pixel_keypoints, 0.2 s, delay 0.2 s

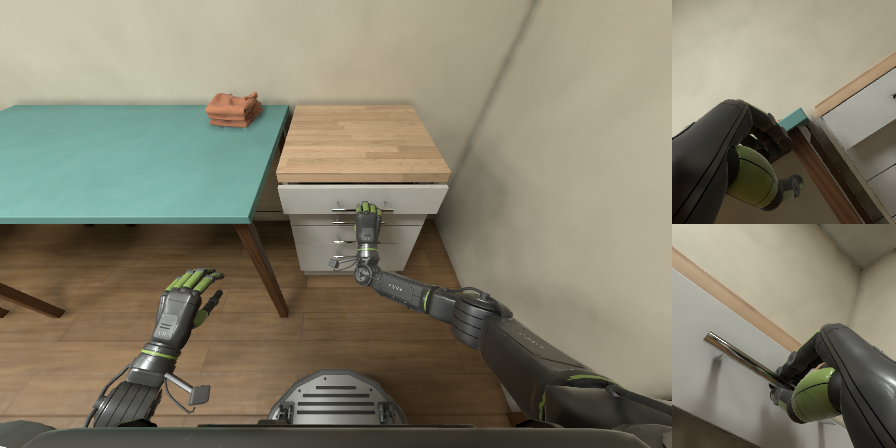R 80 -56 739, 1 -64 77, 0 -77 -64, 0, tips 14 39 123, 21 48 125, 5 47 122, -13 47 122, -29 53 110. L -270 140 509, 15 -26 96, -10 96 27, 29, tips 15 -25 124, 21 -69 125, 4 -68 125, -12 -69 122, -27 -71 109. Base. Head 0 48. Camera 1210, 0 -67 -74

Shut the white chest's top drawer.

R526505507523474507523466507t504531485i498485492m500499499r500500500l502495498 L337643500382602498381578502t500500500r500501500l500500500 B500500500
